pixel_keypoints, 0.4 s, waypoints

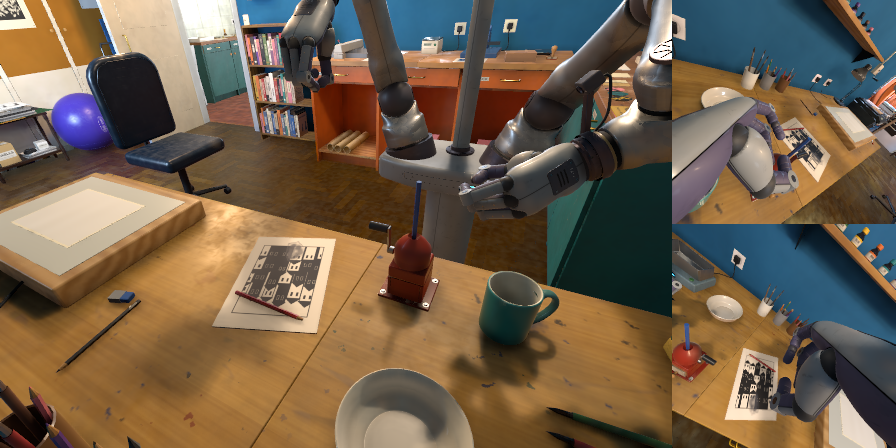R -33 -226 581, 5 83 55, -46 51 -73, 4, tips 18 32 112, 25 69 113, 5 36 97, -11 30 87. L 195 -55 513, -60 6 80, 64 -57 52, 6, tips 17 -30 113, 25 -69 113, 6 -35 97, -11 -30 87. Camera 1240, -5 -83 -55

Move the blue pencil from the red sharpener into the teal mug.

R474188500485305503476311497t500499501i500502501m500500502r500501501 L682490553606459524596474522t500500500i500498501m500499501r500500501
